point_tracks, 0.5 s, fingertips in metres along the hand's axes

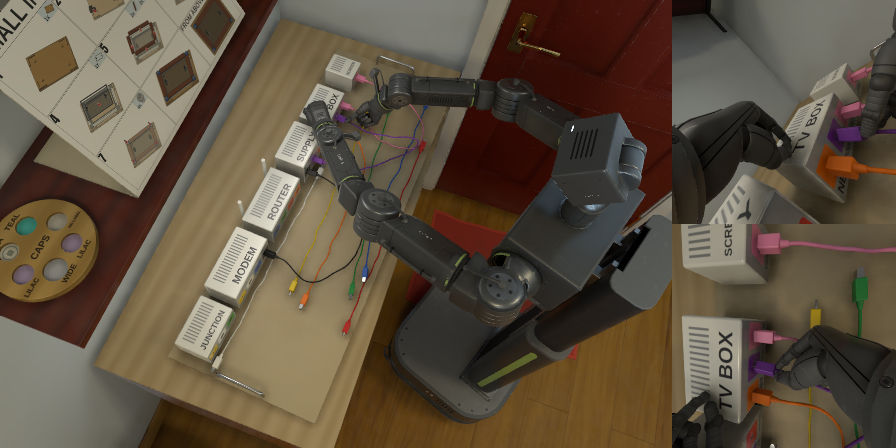R 38 -307 1617, -88 40 26, 26 -6 96, 0, tips 10 34 104, 15 47 106, 6 36 54, -8 33 49, -18 34 44. L -51 -312 1579, -17 -6 98, 25 96 10, 0, tips 13 -39 99, 13 -51 106, 5 -36 62, -8 -34 56, -18 -33 50. Base. Camera 1397, 3 -41 -91
0: (384.9, 100.0, 1.587)
1: (347.2, 118.1, 1.608)
2: (348.8, 119.0, 1.627)
3 thumb: (0.010, 0.034, 0.104)
4 index: (0.015, 0.047, 0.106)
5 middle: (0.006, 0.036, 0.054)
6 ring: (-0.008, 0.033, 0.049)
7 little: (-0.018, 0.034, 0.044)
10: (323.3, 108.3, 1.461)
11: (318.0, 117.9, 1.580)
12: (316.3, 111.0, 1.578)
13 thumb: (0.013, -0.039, 0.099)
14 index: (0.013, -0.051, 0.106)
15 middle: (0.005, -0.036, 0.062)
16 ring: (-0.008, -0.034, 0.056)
17 little: (-0.018, -0.033, 0.050)
base: (0.000, 0.000, 0.000)

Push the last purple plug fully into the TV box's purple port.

0: (383.2, 99.6, 1.588)
1: (345.5, 117.5, 1.608)
2: (347.0, 118.3, 1.627)
3 thumb: (0.014, 0.049, 0.098)
4 index: (0.016, 0.029, 0.099)
5 middle: (0.006, 0.037, 0.053)
6 ring: (-0.008, 0.034, 0.048)
7 little: (-0.018, 0.035, 0.043)
10: (323.3, 111.0, 1.474)
11: (318.8, 122.8, 1.594)
12: (316.1, 112.0, 1.591)
13 thumb: (0.013, -0.024, 0.104)
14 index: (0.014, -0.044, 0.104)
15 middle: (0.005, -0.036, 0.061)
16 ring: (-0.008, -0.034, 0.055)
17 little: (-0.018, -0.033, 0.049)
base: (0.000, 0.000, 0.001)
